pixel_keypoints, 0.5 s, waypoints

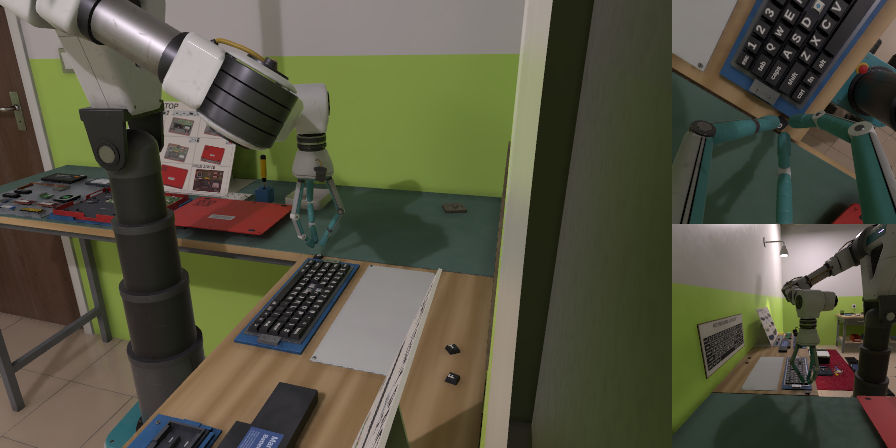R -43 36 1084, 3 93 36, -96 -7 27, 12, tips 0 -12 200, 11 6 199, -10 6 200. Base. Camera 474, -3 -93 -37

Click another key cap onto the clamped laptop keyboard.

R478443514489522513473519515t500499500i499500500m499500500 B500500500
